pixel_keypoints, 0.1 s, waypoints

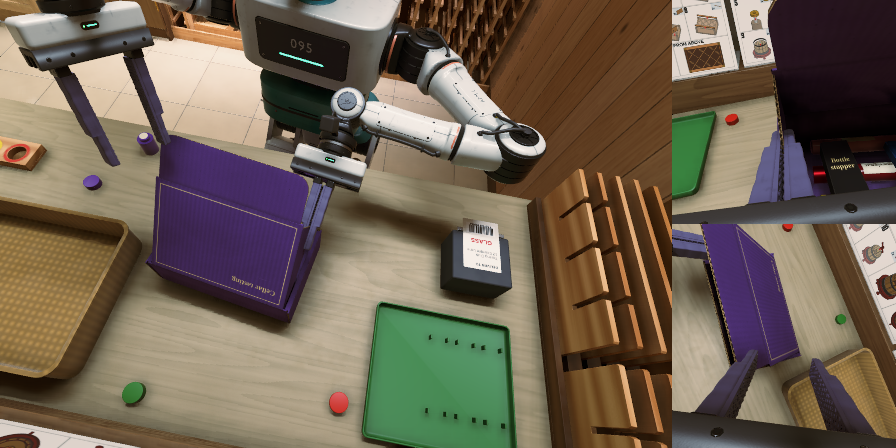R -283 -112 495, 6 77 63, -63 52 -58, 65. L -56 33 629, -31 95 -6, -95 -30 5, 2. Base. Camera 1555, 8 -47 -88

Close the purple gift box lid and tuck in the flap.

R331281474363393496323433464 L490433497464525499473529500 B500500500
